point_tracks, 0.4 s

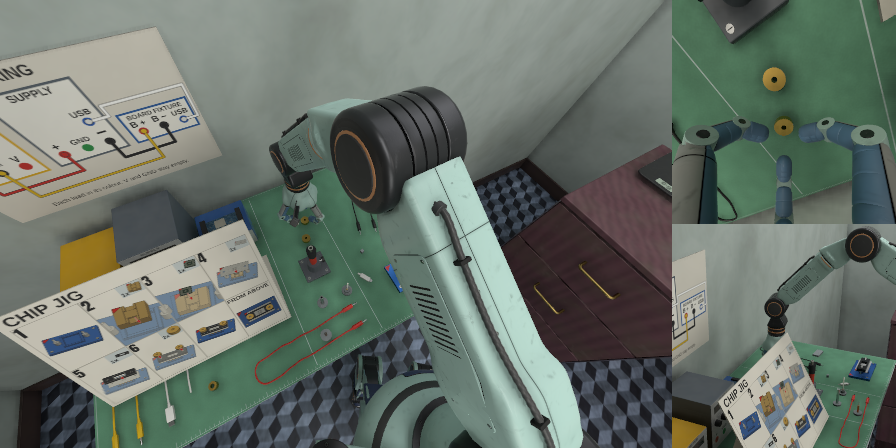R -95 -25 786, 0 49 87, -84 -48 27, 37, tips 0 -27 133, 23 13 133, -23 14 133. Base. Camera 709, 0 -49 -87
0: (298.2, 190.2, 0.682)
1: (310.8, 219.0, 0.779)
2: (295.4, 210.0, 0.794)
3: (0.000, -0.027, 0.133)
4: (0.023, 0.013, 0.133)
5: (-0.023, 0.014, 0.133)
base: (0.000, 0.000, 0.000)

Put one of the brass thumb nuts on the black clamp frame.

0: (299.7, 197.0, 0.706)
1: (311.8, 224.2, 0.803)
2: (296.7, 215.3, 0.818)
4: (0.022, 0.013, 0.133)
